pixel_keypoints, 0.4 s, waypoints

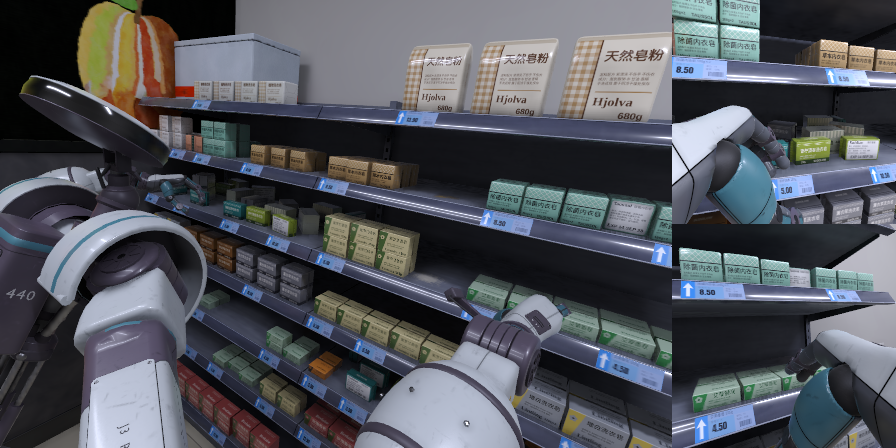R 348 202 672, 15 43 89, 90 -43 6, 119, tips 21 -14 152, 30 130 154, 6 130 154. L -527 -73 1251, 64 76 12, -53 55 -65, 51, tips 21 -22 153, 30 -94 154, 5 -94 155. Base. Camera 1501, 10 -96 -26

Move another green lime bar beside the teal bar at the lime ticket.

R697636496644676498705628497t500500500i500500500m500500500 L335431498348478496366461501t500500500i500500500m500500500 B479446500
